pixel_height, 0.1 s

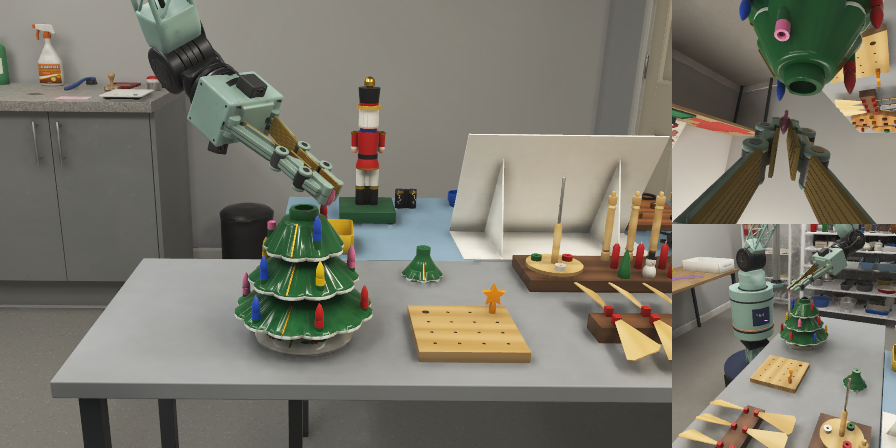R -16 250 975, 69 48 -53, 61 -1 79, 11. Base. Camera 513, 0 30 95, 100 -1 0

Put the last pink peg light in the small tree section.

R302179267488485483489 B500500500
